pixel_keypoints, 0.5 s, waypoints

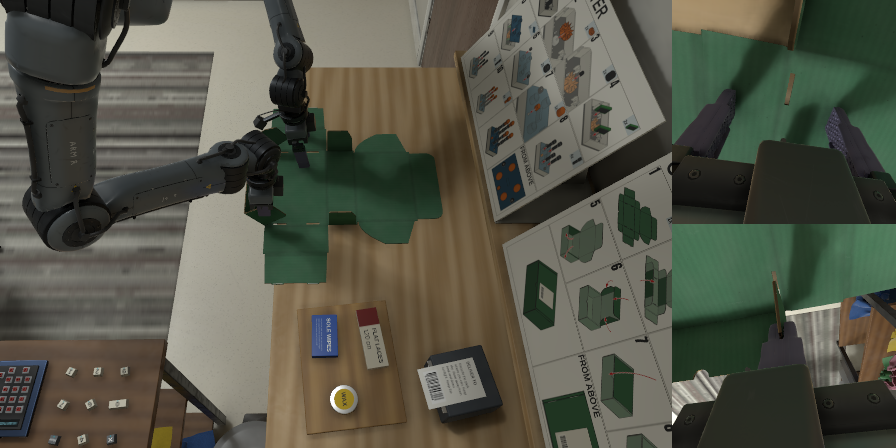R -166 -34 1151, -7 51 86, 3 86 -51, 2. L -85 -202 1319, 13 50 86, 2 86 -51, 94. Base. Camera 1831, 1 -51 -86

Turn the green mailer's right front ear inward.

R467445525443478508443486511 L456343505466415503466362506 B500500500
